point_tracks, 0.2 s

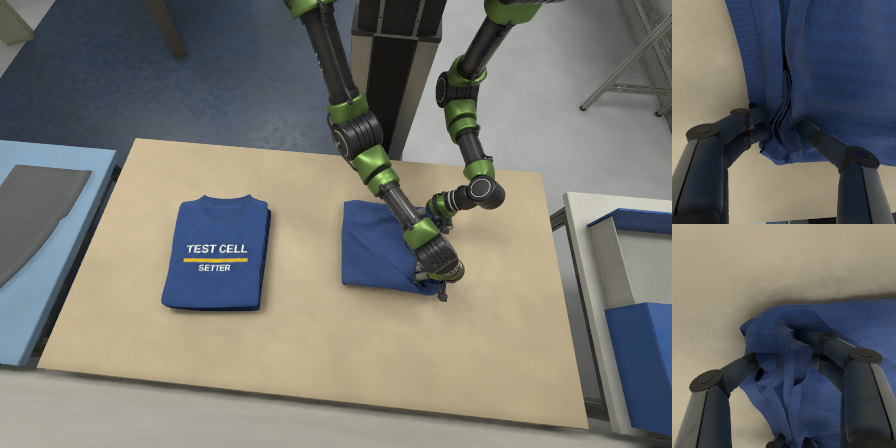R 277 166 934, -11 39 92, -99 -16 -5, 28, tips 0 -20 142, 12 25 145, -12 25 144. L 297 -6 1009, -9 38 92, -99 -15 -4, 29, tips 0 21 142, 12 -25 144, -12 -24 145. Base. Camera 942, 1 -39 -92
0: (444.9, 268.3, 0.824)
1: (435.4, 279.7, 0.935)
2: (419.8, 277.3, 0.933)
3: (0.000, -0.020, 0.142)
4: (0.012, 0.025, 0.145)
5: (-0.012, 0.025, 0.144)
10: (442.1, 205.0, 0.899)
11: (419.7, 220.0, 1.008)
12: (434.4, 222.3, 1.010)
13: (0.000, 0.021, 0.142)
14: (0.012, -0.025, 0.144)
15: (-0.012, -0.024, 0.145)
base: (0.000, 0.000, 0.000)

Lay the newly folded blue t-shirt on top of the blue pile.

0: (443.4, 268.0, 0.825)
1: (434.7, 279.3, 0.936)
2: (417.8, 276.7, 0.934)
3: (0.000, -0.026, 0.144)
4: (0.012, 0.026, 0.146)
5: (-0.012, 0.026, 0.146)
10: (440.9, 204.9, 0.900)
11: (418.0, 219.7, 1.009)
12: (433.6, 222.1, 1.011)
13: (0.000, 0.026, 0.144)
14: (0.012, -0.026, 0.145)
15: (-0.012, -0.026, 0.146)
